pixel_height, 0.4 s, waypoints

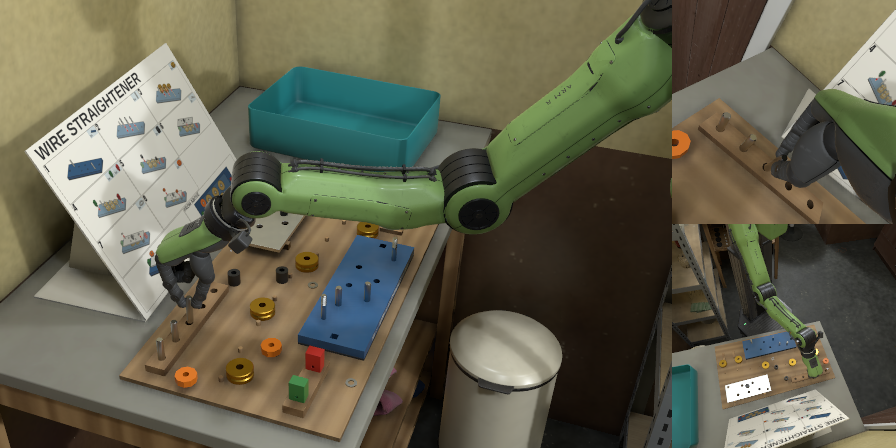R -197 745 921, 0 100 0, -99 0 16, 0, tips 15 35 124, 16 55 126, 7 44 67, -10 41 58. Base. Camera 808, 1 55 83, 100 -2 0

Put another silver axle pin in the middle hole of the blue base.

R237277083500513500501t502512496i502486495m500501496r500501498 B500500500
